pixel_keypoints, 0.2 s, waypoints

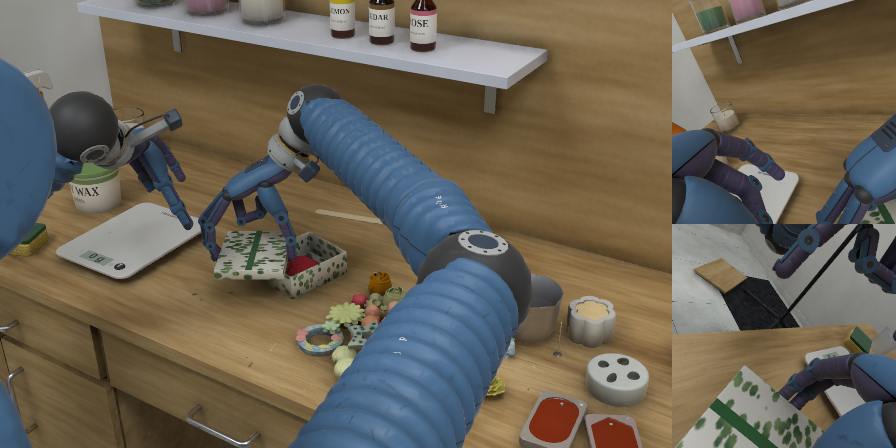R -124 41 1337, 2 93 38, -100 -1 7, 100, tips 15 -15 142, 24 100 142, 7 101 142, -9 35 60. L -224 -40 1270, 45 67 59, 23 56 -80, 77, tips 15 23 140, 15 -106 142, 6 -34 80, -8 -31 70. Camera 743, -3 -88 -47

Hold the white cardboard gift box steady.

R426423508461538503397528513t500506502i500497500m500497500r500499500 L306398497366504501350451501t500500500i500500500m500500500r500499500
